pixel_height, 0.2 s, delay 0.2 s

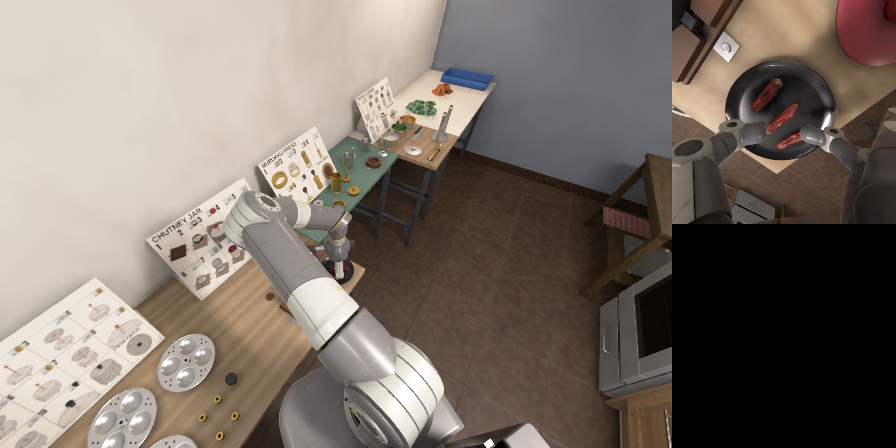R 4 945 627, 0 100 0, -13 0 99, 38, tips 0 -33 158, 30 123 159, 0 29 160, -30 125 156. Base. Camera 975, 0 74 67, 100 0 0

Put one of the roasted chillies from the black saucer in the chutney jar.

R336268007500500500499t500501500i500502498m500500500r500500500 B500500500
